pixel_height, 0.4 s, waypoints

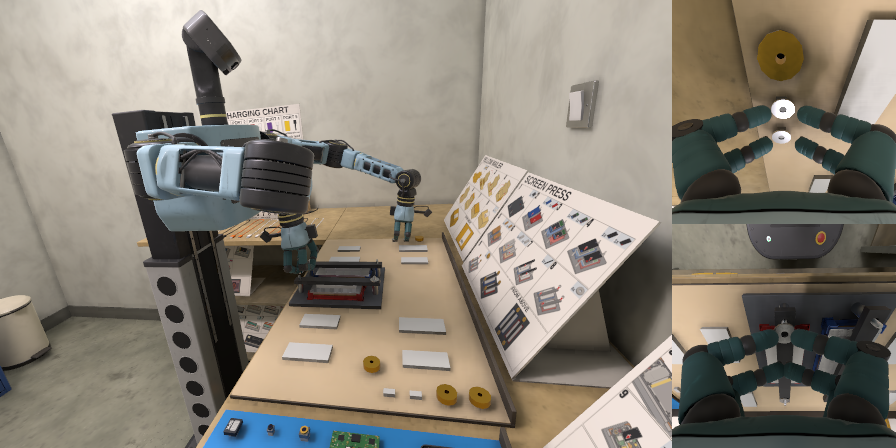R -104 340 703, 14 99 -3, 19 0 98, 10, tips 19 -12 109, 19 14 109, -19 6 107, -19 -6 107. L 198 399 1032, -14 99 2, -19 0 -98, 22, tips 19 19 109, 19 -19 109, -19 -19 109, -19 19 109. Base. Camera 410, -3 29 96, 100 9 0

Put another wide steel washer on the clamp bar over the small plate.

R305274066500500500490t500504497i500492495m500497497r500503497 L400240011500500500490t500495500i500505500m500505500r500495500
